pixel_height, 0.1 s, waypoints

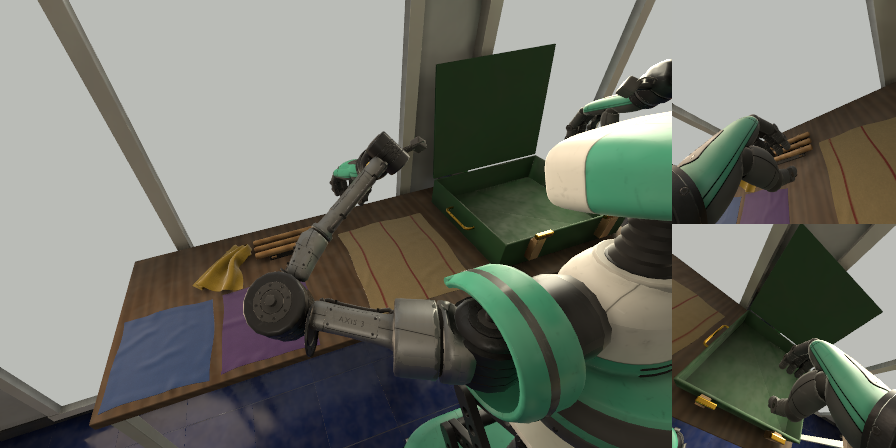R 551 375 682, 0 100 0, -29 0 96, 45, tips 15 17 124, 21 77 125, 4 77 125, -12 77 122, -28 80 110. L 14 452 655, -9 99 14, 52 16 -84, 26, tips 15 -27 125, 21 -67 125, 4 -67 125, -12 -68 122, -27 -70 109. Base. Camera 700, -5 63 77, 100 8 0

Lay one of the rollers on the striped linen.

R584146325500500500501t500499500m500499500r500500500l500500500 L355195249500500500499t500500500i500501500m500501500l500500500 B483583499
